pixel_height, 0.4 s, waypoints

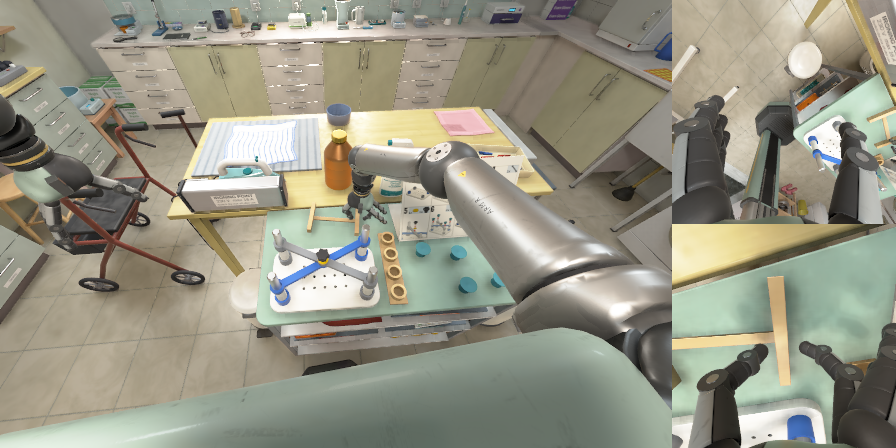R 89 721 567, 1 100 5, 100 0 -8, 36, tips 0 -28 144, 23 102 129, 0 25 146, -23 101 130. L -496 394 311, 0 100 -1, 64 1 77, 126, tips 0 76 145, 23 -74 147, 0 -74 147, -23 -74 147. Base. Camera 759, 0 80 59, 100 0 0

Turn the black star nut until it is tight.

R357218023500500500474t500512498i500498502m500483496r500499501 L103215365 B500500500
